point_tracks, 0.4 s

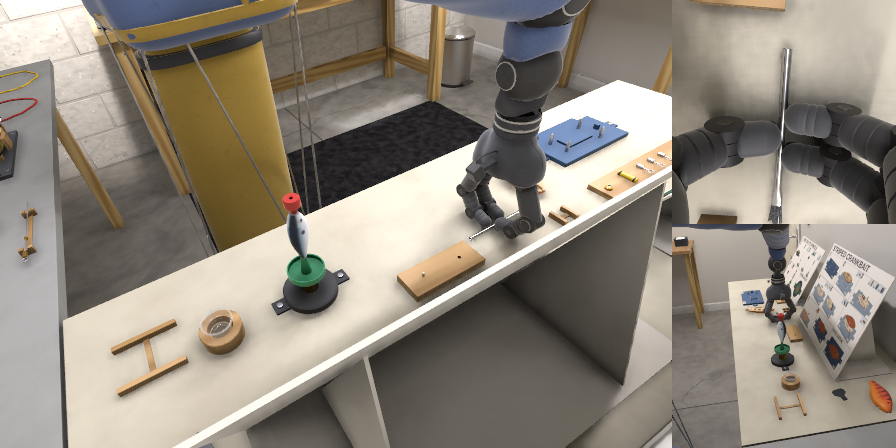R 269 1 685, 10 75 66, -51 -53 68, 0, tips 0 -13 159, 15 9 160, -15 9 160. Base. Camera 484, -10 -74 -66
0: (506.6, 163.9, 0.606)
1: (498.4, 226.6, 0.678)
2: (489.3, 220.3, 0.692)
3: (0.000, -0.013, 0.159)
4: (0.015, 0.009, 0.160)
5: (-0.015, 0.009, 0.160)
base: (0.000, 0.000, 0.000)

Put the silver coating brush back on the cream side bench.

0: (506.6, 163.9, 0.606)
1: (507.4, 233.0, 0.665)
2: (480.8, 214.6, 0.705)
3: (0.000, -0.035, 0.159)
4: (0.015, 0.030, 0.160)
5: (-0.015, 0.033, 0.160)
